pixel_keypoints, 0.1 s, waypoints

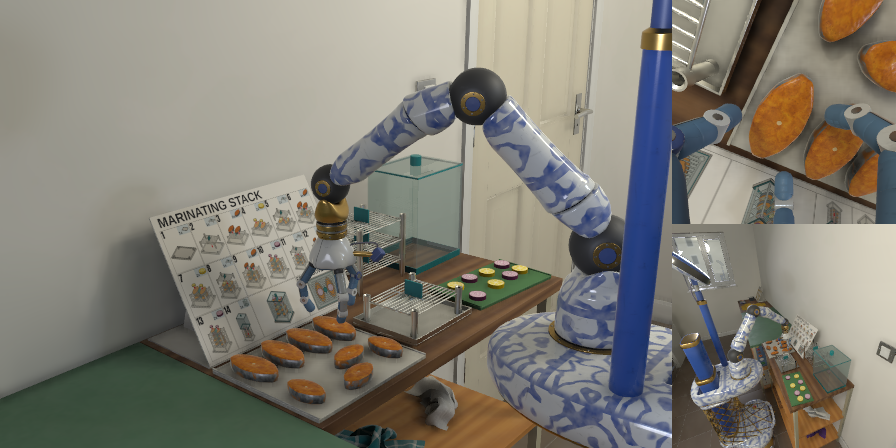R -4 164 1579, 2 95 31, -68 24 -69, 77, tips 0 -47 146, 40 23 147, -40 23 146. Base. Camera 704, -1 -95 -30

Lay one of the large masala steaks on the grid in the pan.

R494544501512616502477641499t500500500i501500500m500500500 B500500500
